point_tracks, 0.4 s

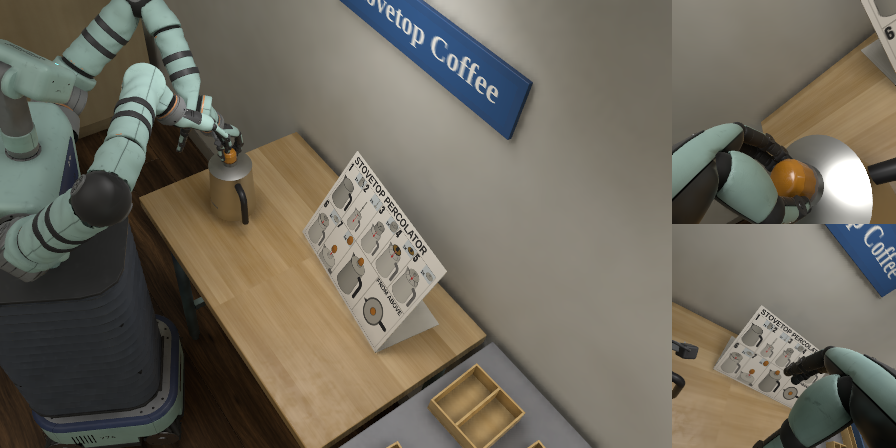R -287 -166 1345, -7 63 77, 99 -6 14, 81, tips 13 -10 103, 18 89 104, 3 90 105. L -287 -184 1660, -16 71 69, -62 47 -63, 28, tips 13 -20 104, 19 -62 105, 4 -59 105. Base. Camera 1390, 7 -63 -77
0: (196.9, 103.0, 1.252)
1: (178.6, 147.3, 1.338)
2: (225.9, 145.3, 1.352)
3: (0.013, -0.010, 0.103)
4: (0.018, 0.089, 0.104)
5: (0.003, 0.090, 0.105)
10: (229.5, 116.8, 1.577)
11: (221.0, 157.6, 1.645)
12: (234.1, 150.4, 1.675)
13: (0.013, -0.020, 0.104)
14: (0.019, -0.062, 0.105)
15: (0.004, -0.059, 0.105)
base: (0.000, 0.000, 0.000)

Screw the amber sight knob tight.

0: (197.2, 102.7, 1.253)
1: (178.9, 147.0, 1.338)
2: (226.2, 145.1, 1.353)
10: (232.0, 121.9, 1.573)
11: (221.5, 154.1, 1.661)
12: (233.9, 156.6, 1.666)
13: (0.016, -0.046, 0.095)
14: (0.018, -0.045, 0.101)
15: (0.004, -0.047, 0.100)
